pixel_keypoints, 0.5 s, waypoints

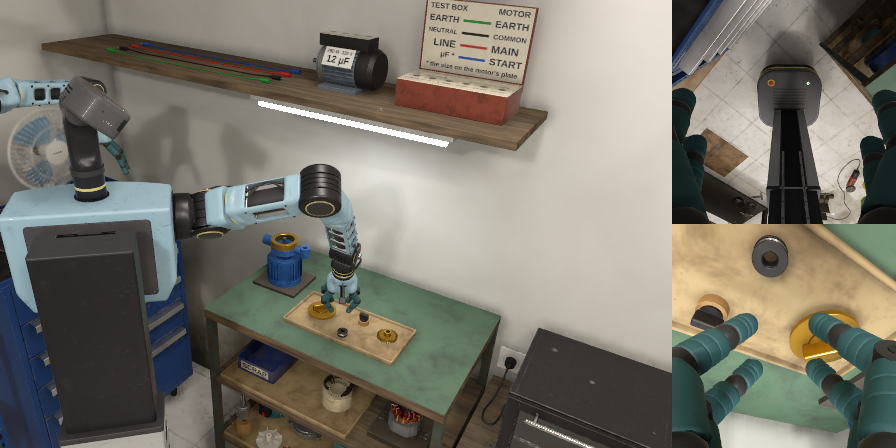R 11 229 1624, -6 72 69, -100 -4 -4, 32, tips 19 -25 131, 19 24 131, -19 24 131, -19 -24 131. L -659 -154 1587, -4 89 46, 97 -7 23, 112, tips 19 66 131, 19 -66 131, -19 -66 131, -19 66 131. Base. Camera 1038, 4 -89 -46

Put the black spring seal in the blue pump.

R508609509516649509495649508t500500500i500500500m500500500r500500500 L259355500291415500241419500 B500500500
